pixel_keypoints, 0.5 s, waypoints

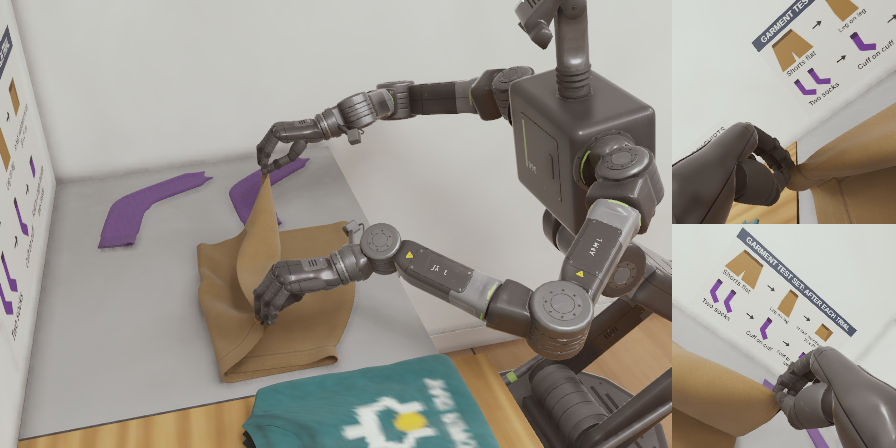R -141 -116 1761, -53 79 31, -82 -38 -42, 0, tips 16 50 120, 23 58 126, 4 54 124, -13 51 122, -28 53 109. L -113 150 1412, -53 79 31, 82 38 43, 0, tips 14 -50 120, 22 -59 126, 5 -58 125, -12 -52 122, -27 -54 109. Base. Camera 1746, -5 -86 -50

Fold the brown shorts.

R490372519460440515453433515t506530479i496474487m501490495r500500500l500500500 L493562513455641509446633509t507471480i497526488m500513495r500500500l500499500 B500500500
